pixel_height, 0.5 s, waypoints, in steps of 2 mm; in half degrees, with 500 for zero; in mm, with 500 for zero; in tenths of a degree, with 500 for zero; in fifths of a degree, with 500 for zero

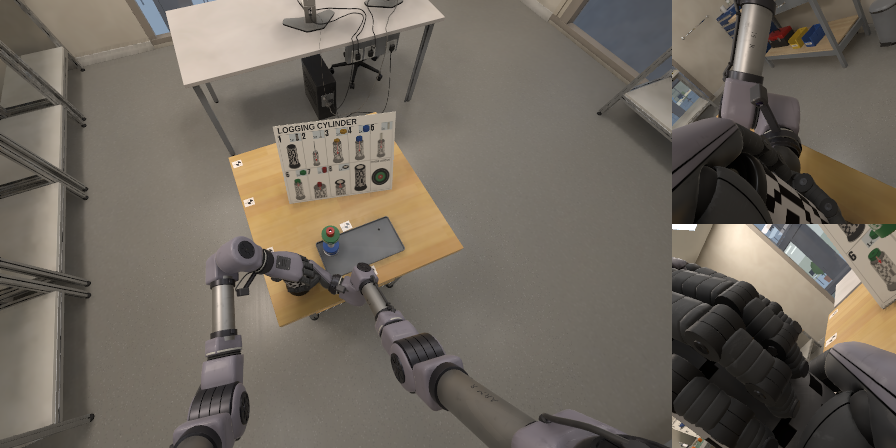R -151 833 183, -95 5 -31, -31 -1 95, 48, tips 15 13 123, 23 77 125, 5 75 125, -14 80 122, -37 90 108. L -128 790 172, 1 100 1, -100 1 4, 81, tips 16 6 124, 24 -89 125, 5 -91 125, -15 -90 121, -36 -84 110. Base. Head -11 66. Camera 1802, 0 91 41, 100 0 0

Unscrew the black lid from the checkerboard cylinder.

R288279483499502499481t502538491i498478495m500490497r501494499l500493502 L293282495494465503485t497488502i500502501m500501500r500503502l499496500 B500500500
